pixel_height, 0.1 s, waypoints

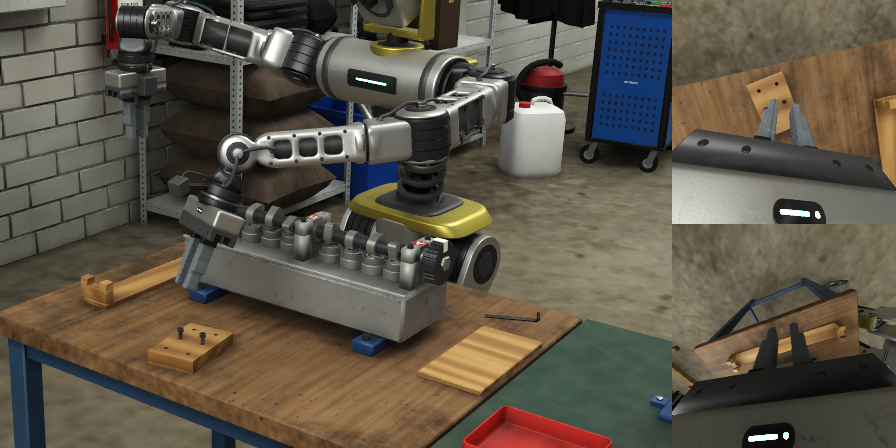R -363 511 2066, 0 100 0, 67 0 74, 18. L -204 618 1573, -34 91 -25, -52 4 86, 18. Base. Camera 738, 1 31 95, 100 -4 0

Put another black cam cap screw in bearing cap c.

R136130227500499500501 L183307074503490505500 B500500500
